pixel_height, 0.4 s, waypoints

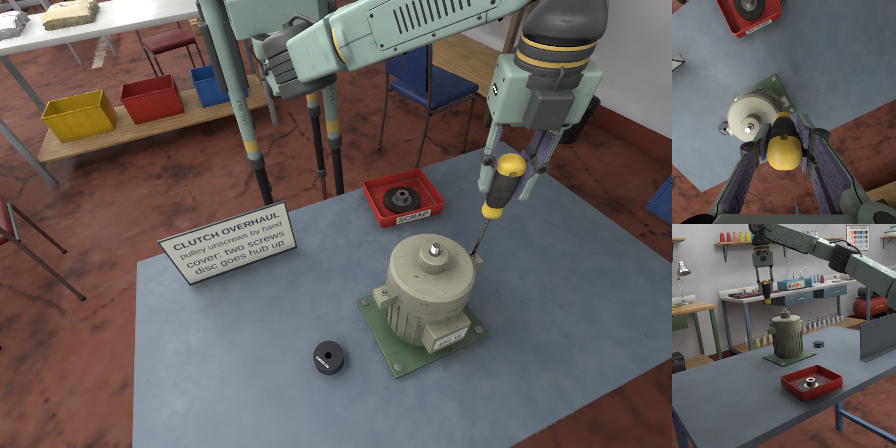R 198 295 335, 0 100 0, 99 0 -14, 31. Base. Camera 628, -6 74 67, 100 8 0

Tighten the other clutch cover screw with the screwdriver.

R502182325500496500491
